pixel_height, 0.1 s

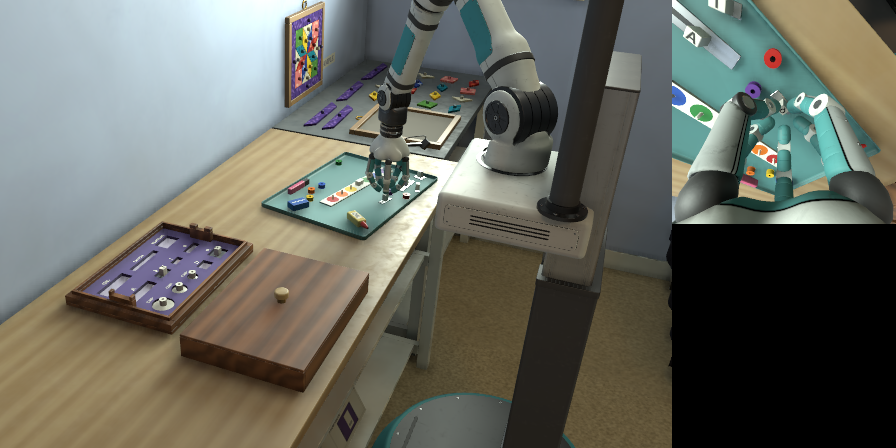R 169 816 1733, 0 100 -1, -67 -1 -74, 25, tips 0 -20 146, 19 -7 147, 12 16 146, -12 17 147, -19 -6 146. Base. Camera 866, 2 48 88, 100 -4 0

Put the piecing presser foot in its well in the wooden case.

R386186046501499500501t500499500i500500500m500499500r500500500l500500500 B500500500
